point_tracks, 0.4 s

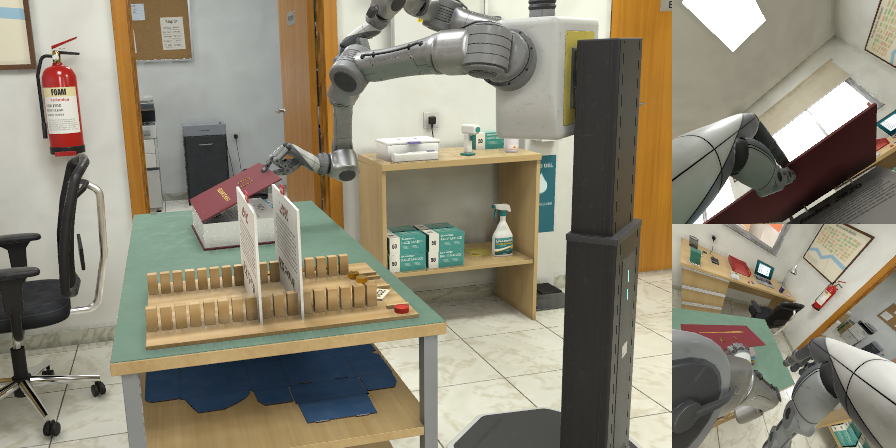R 54 -413 1995, 4 97 23, -81 -10 57, 104, tips 9 -10 133, 25 112 135, 7 113 135, -11 113 131. L -198 -150 2047, -83 54 -14, 48 81 33, 0, tips 17 -42 134, 18 -56 135, 7 -49 68, -11 -47 60. Base. Camera 1333, -3 -97 -23
0: (353.1, 29.7, 1.968)
1: (373.3, 73.9, 1.960)
2: (336.4, 74.7, 2.031)
3: (0.009, -0.010, 0.133)
4: (0.025, 0.112, 0.135)
5: (0.007, 0.113, 0.135)
6: (-0.011, 0.113, 0.131)
10: (300.8, 148.1, 2.064)
11: (267.4, 173.2, 2.051)
12: (263.8, 167.3, 2.044)
13: (0.017, -0.042, 0.134)
14: (0.018, -0.056, 0.135)
15: (0.007, -0.049, 0.068)
16: (-0.011, -0.047, 0.060)
base: (0.000, 0.000, 0.000)

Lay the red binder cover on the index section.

0: (353.8, 29.4, 1.968)
1: (373.9, 73.7, 1.959)
2: (337.0, 74.4, 2.030)
10: (307.8, 166.3, 2.082)
11: (273.2, 189.0, 2.066)
12: (270.1, 182.9, 2.060)
13: (0.021, -0.076, 0.117)
14: (0.025, -0.024, 0.116)
15: (0.007, -0.048, 0.068)
16: (-0.011, -0.046, 0.060)
